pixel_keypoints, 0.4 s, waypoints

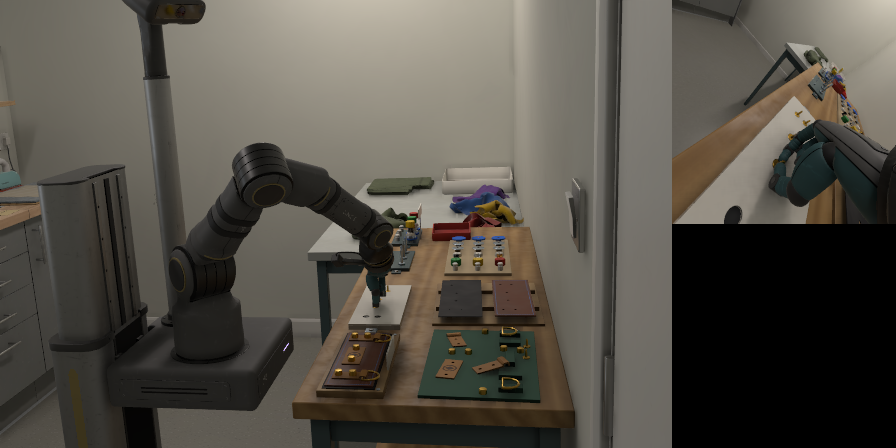R 88 177 1641, 5 98 17, 18 -17 97, 0, tips 14 30 91, 16 45 92, 5 38 54. Base. Camera 546, -6 -97 -22

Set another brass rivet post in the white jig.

R538540500540625498541620502t500496500i500506500m500500501 B500500500
